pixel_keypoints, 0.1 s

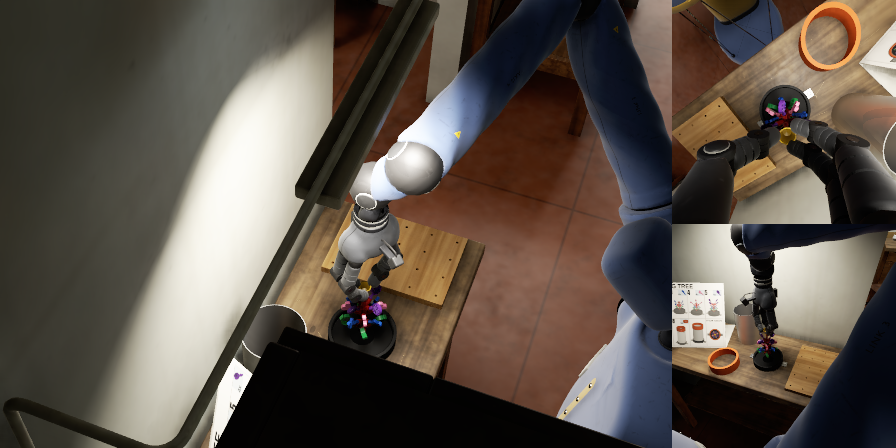R 55 106 1838, -2 64 77, -85 40 -34, 10, tips 0 -16 176, 15 17 177, -15 15 177. Camera 1655, 2 -63 -78

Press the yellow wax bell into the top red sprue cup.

R532525500534583499525590501t500526486i500479491m500480491
